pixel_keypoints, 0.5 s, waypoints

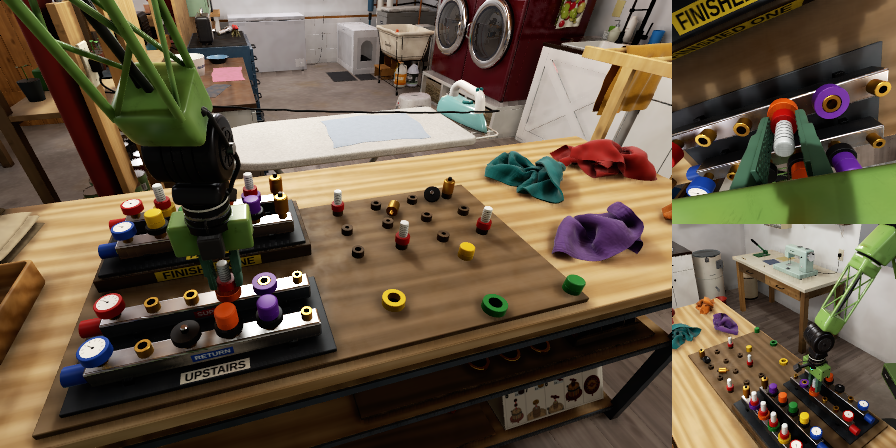R -181 101 589, 1 81 58, 98 -13 16, 29. Base. Camera 1367, 0 -81 -59

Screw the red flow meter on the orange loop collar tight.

R376502500373593498409584502 B500500500
